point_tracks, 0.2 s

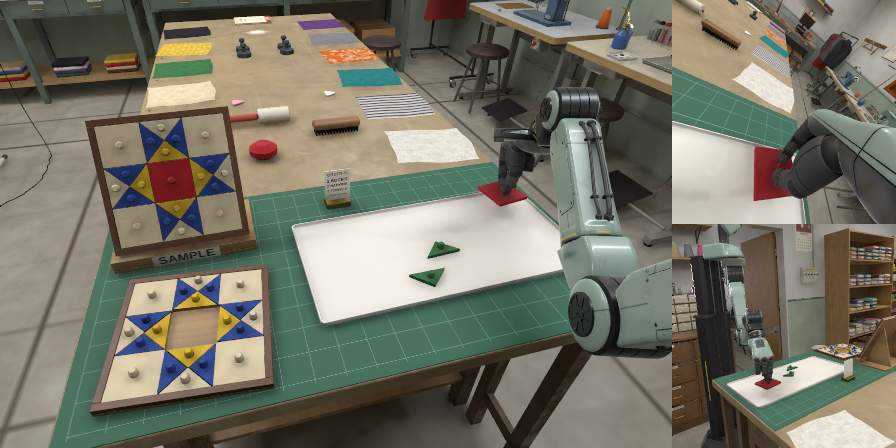R 380 -90 918, 0 77 63, 12 -63 77, 0, tips 20 42 148, 22 70 150, 8 52 80, -14 50 72. Base. Camera 583, 0 -78 -63
0: (519.8, 134.4, 0.842)
1: (505.4, 185.6, 0.910)
2: (503.6, 180.7, 0.925)
3: (0.020, 0.042, 0.148)
4: (0.022, 0.070, 0.150)
5: (0.008, 0.052, 0.080)
6: (-0.014, 0.050, 0.072)
base: (0.000, 0.000, 0.000)

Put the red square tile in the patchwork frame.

0: (503.7, 135.5, 0.819)
1: (490.8, 188.3, 0.886)
2: (488.4, 183.2, 0.901)
3: (0.020, 0.051, 0.146)
4: (0.023, 0.062, 0.147)
5: (0.008, 0.052, 0.077)
6: (-0.014, 0.051, 0.069)
